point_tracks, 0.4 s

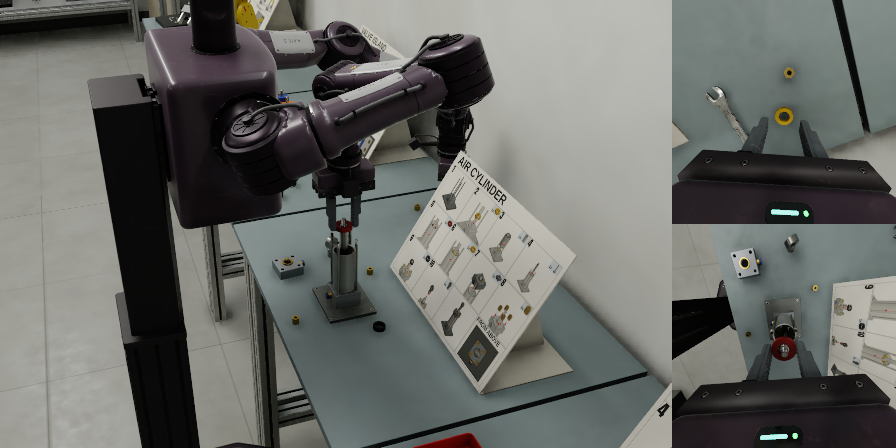R 15 -5 1495, 0 85 52, 95 -17 27, 35. L 272 -63 1887, 0 86 52, 20 -51 84, 44. Base. Camera 966, 0 -86 -52
0: (342.6, 165.6, 1.432)
1: (329.1, 223.0, 1.487)
2: (355.7, 218.3, 1.502)
10: (449.5, 152.9, 1.825)
11: (446.8, 191.0, 1.914)
12: (444.8, 203.5, 1.860)
base: (0.000, 0.000, 0.000)

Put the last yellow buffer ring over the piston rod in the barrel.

0: (342.6, 176.2, 1.444)
1: (337.7, 231.2, 1.504)
2: (347.4, 229.5, 1.509)
10: (447.8, 159.6, 1.834)
11: (445.2, 197.1, 1.923)
12: (443.2, 209.8, 1.869)
